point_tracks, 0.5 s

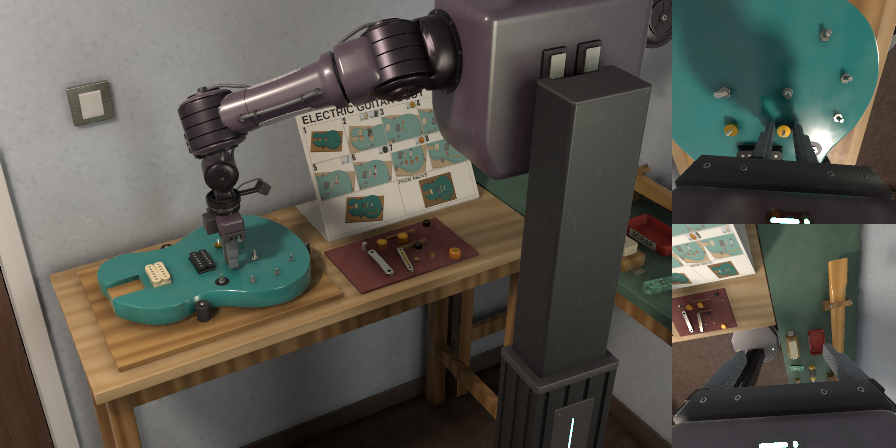R 509 -351 1748, 3 85 52, 93 -22 30, 110. L -220 72 1734, 4 85 52, 39 47 -79, 26. Base. Camera 1045, -3 -85 -52
0: (583.1, 0.5, 1.685)
1: (550.0, 62.0, 1.728)
2: (601.7, 52.0, 1.767)
10: (223.8, 207.8, 1.672)
11: (233.1, 262.8, 1.716)
12: (226.8, 251.6, 1.753)
base: (0.000, 0.000, 0.000)

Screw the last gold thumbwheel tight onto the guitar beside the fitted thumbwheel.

0: (583.1, 0.6, 1.685)
1: (550.0, 62.0, 1.728)
2: (601.6, 52.0, 1.768)
10: (224.0, 208.1, 1.671)
11: (240.8, 257.2, 1.733)
12: (218.9, 257.5, 1.735)
